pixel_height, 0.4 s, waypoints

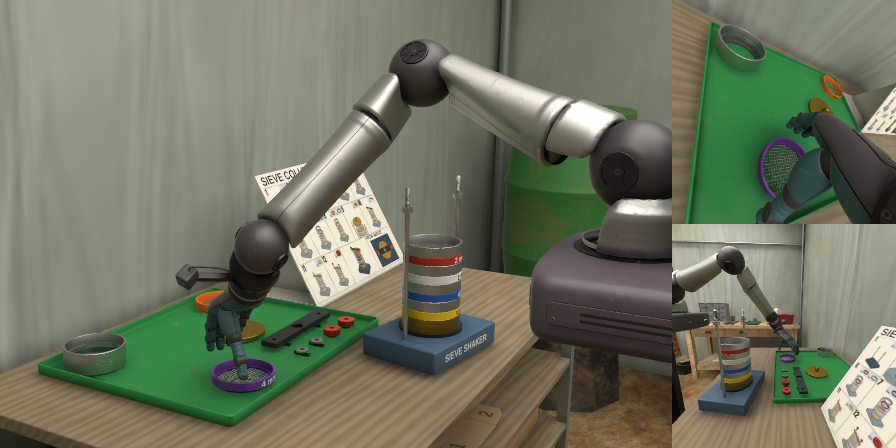R -171 497 1203, -1 100 0, -46 0 89, 96, tips 15 -18 120, 21 112 121, 4 113 122, -12 113 119, -28 110 98. Base. Camera 551, 0 23 97, 100 0 0

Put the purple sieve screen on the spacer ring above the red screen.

R236354053500563499500t500500500i500500499m500500500r500500500l500500500 B500500500
